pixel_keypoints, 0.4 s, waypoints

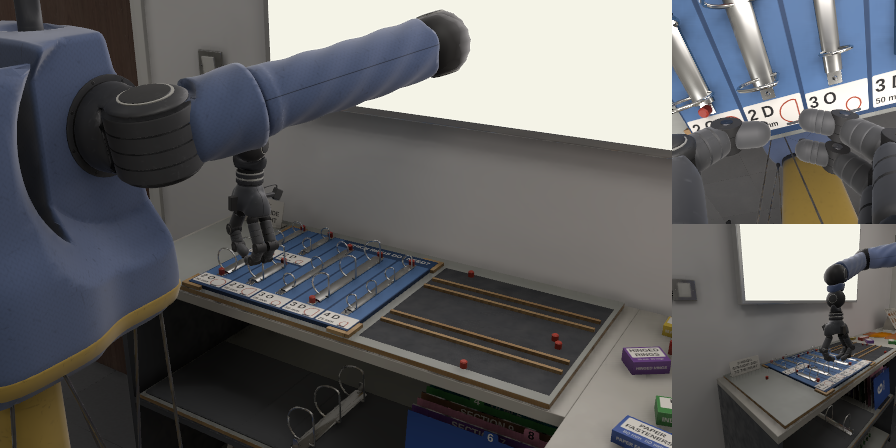R -193 78 1795, -4 94 33, 60 29 -75, 23, tips 0 -23 158, 15 22 161, -15 22 160. Base. Camera 1599, -1 -93 -36

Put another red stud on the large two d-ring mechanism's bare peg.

R463505454457579455468589455t500500500i500500500m500500500 B500500500
